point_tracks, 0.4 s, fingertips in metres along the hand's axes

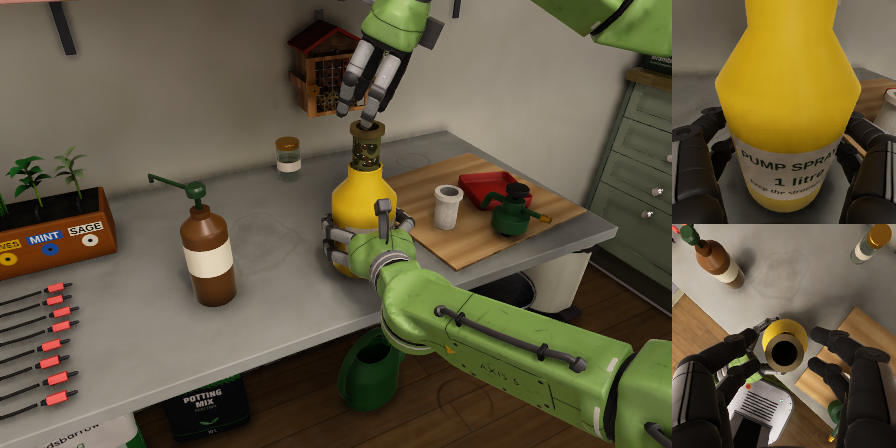R 38 -164 612, -32 72 62, 35 -52 78, 53, tips 18 -34 147, 18 34 146, -18 34 146, -18 -35 146. L 43 4 723, -19 -37 91, 98 -11 16, 91, tips 19 55 147, 18 -52 147, -18 -51 147, -18 55 147. Base. Camera 479, 0 -83 -56
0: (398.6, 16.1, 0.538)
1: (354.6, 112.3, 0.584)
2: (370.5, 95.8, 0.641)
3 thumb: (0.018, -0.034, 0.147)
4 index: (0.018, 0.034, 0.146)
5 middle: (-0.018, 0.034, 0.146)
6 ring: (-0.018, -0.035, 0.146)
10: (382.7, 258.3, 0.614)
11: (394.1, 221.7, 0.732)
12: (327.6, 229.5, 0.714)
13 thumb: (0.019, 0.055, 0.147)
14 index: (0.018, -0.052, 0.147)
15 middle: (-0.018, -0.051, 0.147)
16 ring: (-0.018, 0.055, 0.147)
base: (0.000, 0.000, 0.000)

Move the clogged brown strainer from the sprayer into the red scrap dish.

0: (393.8, 21.2, 0.542)
1: (356.4, 119.1, 0.588)
2: (372.2, 101.9, 0.645)
3 thumb: (0.018, -0.035, 0.147)
4 index: (0.018, 0.035, 0.146)
5 middle: (-0.018, 0.035, 0.146)
10: (382.4, 258.8, 0.615)
11: (389.5, 222.6, 0.731)
12: (331.9, 229.5, 0.716)
13 thumb: (0.019, 0.023, 0.144)
14 index: (0.017, 0.003, 0.133)
15 middle: (-0.019, 0.004, 0.133)
16 ring: (-0.019, -0.005, 0.132)
